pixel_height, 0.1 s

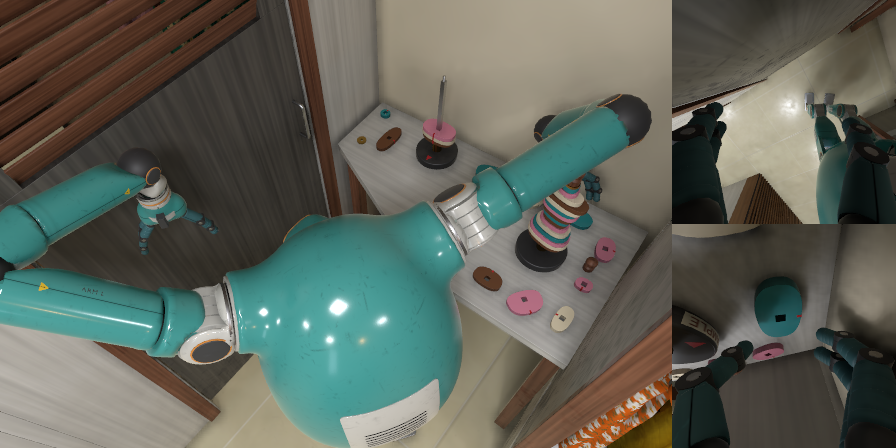R 526 1059 731, 44 80 -40, 78 -12 61, 69, tips 0 -43 145, 12 43 147, -12 42 146. L -426 828 552, -9 100 4, 96 8 27, 126, tips 0 75 145, 12 -74 147, -12 -74 147. Base. Camera 1113, -9 82 56, 99 10 0

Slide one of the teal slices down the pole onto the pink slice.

R579205051500499499499t500500500i500500500m500500500 L178236285 B500500500
